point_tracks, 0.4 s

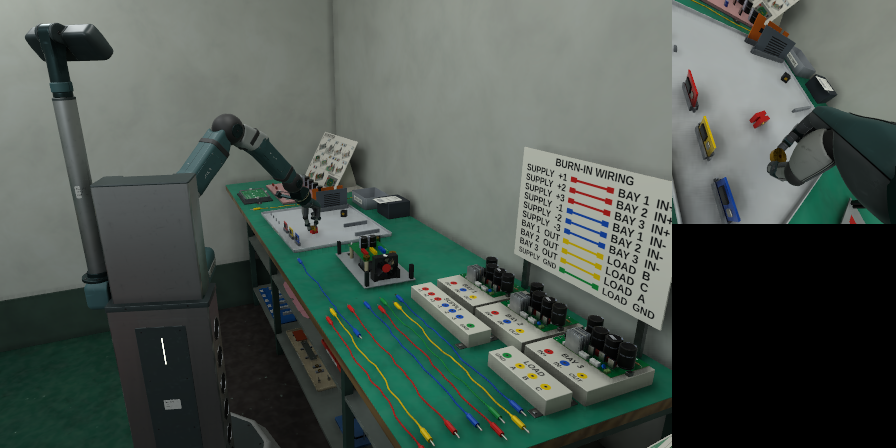R -94 9 1992, 3 94 33, 63 -28 73, 9, tips 16 29 124, 16 63 125, 6 44 65. Base. Camera 1527, -3 -94 -33
0: (310.0, 196.3, 1.953)
1: (309.1, 226.2, 1.982)
2: (313.9, 224.2, 2.003)
3: (0.016, 0.029, 0.124)
4: (0.016, 0.063, 0.125)
5: (0.006, 0.044, 0.065)
base: (0.000, 0.000, 0.000)

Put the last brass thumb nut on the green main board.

0: (324.3, 192.0, 1.867)
1: (323.3, 223.0, 1.900)
2: (327.3, 221.8, 1.913)
3: (0.016, 0.037, 0.122)
4: (0.017, 0.055, 0.123)
5: (0.006, 0.044, 0.063)
